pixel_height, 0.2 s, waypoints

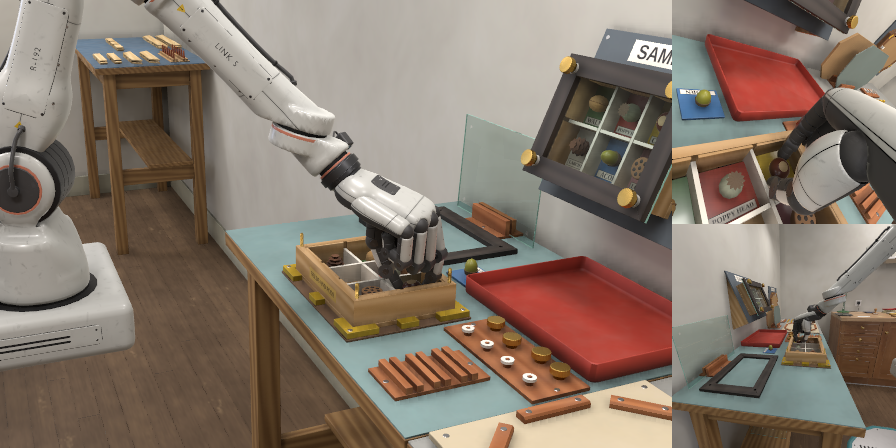R 121 510 1183, 15 99 2, 91 -14 -38, 13, tips 20 43 177, 21 91 178, 9 64 89, -15 61 79, -31 60 72. Base. Camera 555, 0 33 94, 100 -1 0

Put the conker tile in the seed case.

R410281044500500500502t500498500i500501500m500500500r500500500l501499500 B500500500
